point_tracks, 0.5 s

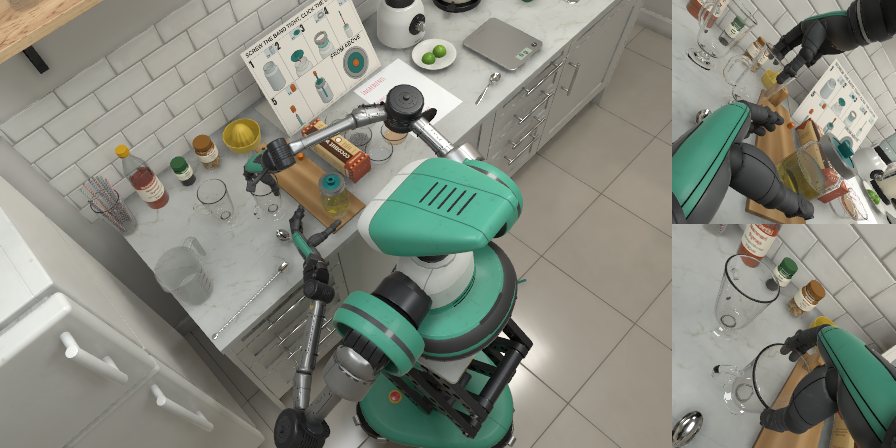R -198 -106 1474, 13 50 86, -79 -47 39, 73, tips 15 5 125, 24 94 126, 6 93 125, -9 41 57, -21 40 53. L -47 -20 1449, 46 -75 47, 88 33 -33, 96, tips 15 10 123, 21 -104 125, 4 -104 125, -13 -104 121, -28 -103 103. Base. Camera 2229, -12 -50 -85
0: (252.3, 158.3, 1.371)
1: (276.2, 192.1, 1.455)
2: (251.2, 177.3, 1.492)
3: (0.015, 0.005, 0.125)
4: (0.024, 0.094, 0.126)
5: (0.006, 0.093, 0.125)
6: (-0.009, 0.041, 0.057)
7: (-0.021, 0.040, 0.053)
10: (295.8, 250.1, 1.392)
11: (336.4, 222.7, 1.429)
12: (299.1, 208.9, 1.468)
13: (0.015, 0.010, 0.123)
14: (0.021, -0.104, 0.125)
15: (0.004, -0.104, 0.125)
16: (-0.013, -0.104, 0.121)
17: (-0.028, -0.103, 0.103)
base: (0.000, 0.000, 0.000)

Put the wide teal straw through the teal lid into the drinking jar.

0: (250.5, 152.8, 1.350)
1: (272.3, 186.4, 1.438)
2: (251.0, 173.5, 1.468)
3: (0.017, 0.042, 0.118)
4: (0.022, 0.079, 0.127)
5: (0.005, 0.075, 0.124)
6: (-0.010, 0.043, 0.056)
7: (-0.021, 0.042, 0.051)
10: (295.9, 250.1, 1.392)
11: (336.4, 222.7, 1.429)
12: (299.3, 209.0, 1.468)
14: (0.021, -0.104, 0.124)
16: (-0.013, -0.105, 0.121)
17: (-0.028, -0.104, 0.102)
